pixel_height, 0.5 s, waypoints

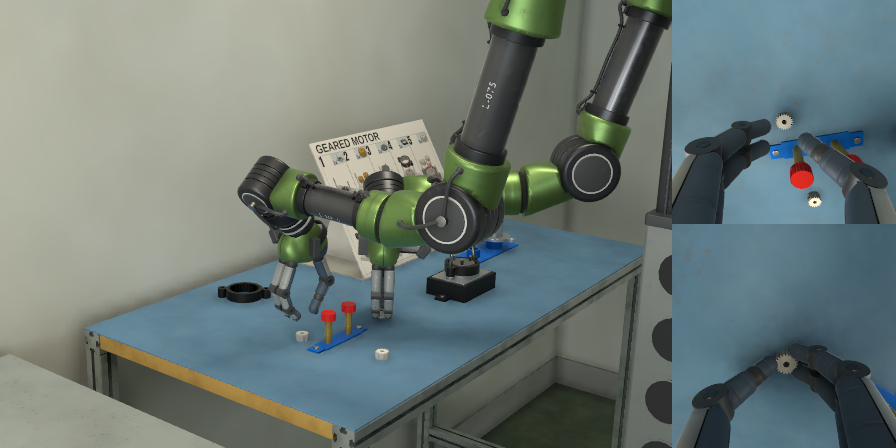R 94 628 1678, 0 100 0, -6 0 -100, 12, tips 0 -15 146, 12 14 148, -12 15 147. L -48 586 1558, 0 100 0, 81 0 59, 27, tips 0 23 145, 12 -21 147, -12 -21 146. Base. Camera 646, 0 27 96, 100 -1 0

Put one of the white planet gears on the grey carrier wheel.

R381302026500500500488t500513494i500489495m500489495 L302306060500500500501t500500500i500500499m500500500 B500500500
